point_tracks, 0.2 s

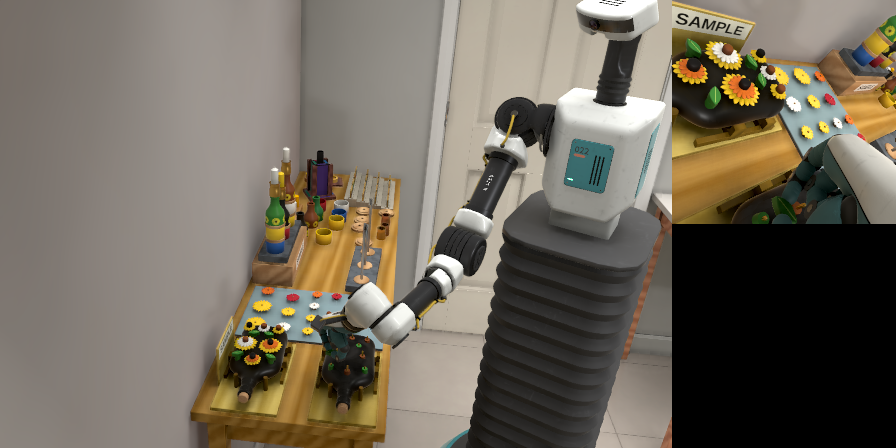R -8 294 1404, -3 89 45, -49 -40 77, 2, tips 18 35 106, 18 59 107, 6 45 63, -10 43 56, -22 42 51. Base. Camera 977, 4 -89 -45
0: (333.2, 309.8, 1.350)
1: (334.0, 357.3, 1.395)
2: (329.2, 351.6, 1.412)
3: (0.018, 0.035, 0.106)
4: (0.018, 0.059, 0.107)
5: (0.006, 0.045, 0.063)
6: (-0.010, 0.043, 0.056)
7: (-0.022, 0.042, 0.051)
base: (0.000, 0.000, 0.000)

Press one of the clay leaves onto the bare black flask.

0: (332.8, 312.6, 1.352)
1: (333.3, 359.7, 1.398)
2: (329.0, 354.7, 1.413)
3: (0.018, 0.038, 0.104)
4: (0.019, 0.056, 0.106)
5: (0.006, 0.044, 0.064)
7: (-0.021, 0.041, 0.051)
